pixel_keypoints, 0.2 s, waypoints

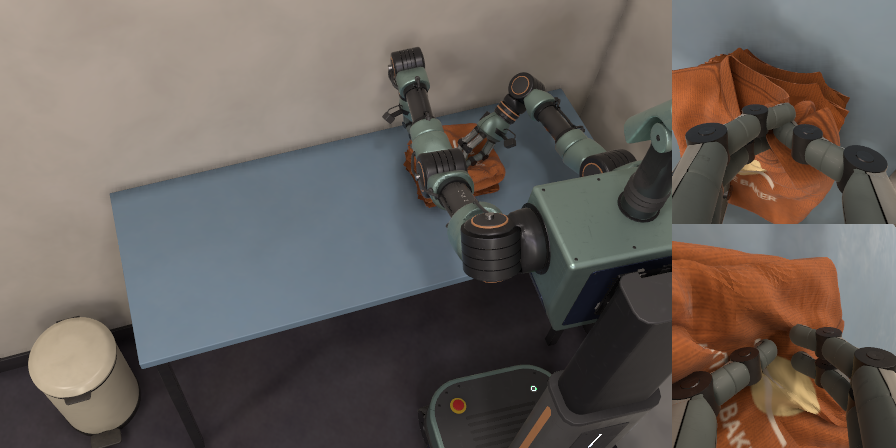R 324 -157 1930, -60 72 34, -67 -21 -71, 9, tips 0 -14 145, 12 12 147, -12 13 147. L 205 -205 1923, 16 70 69, -46 -56 69, 0, tips 0 1 141, 12 0 143, -12 -11 146. Base. Camera 1616, 1 -55 -84

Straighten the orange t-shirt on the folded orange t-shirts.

R657353500630410502622404499t500496501i500500500m500500500 L575320504577374504581380504t500487492i500508496m500520491 B500500500
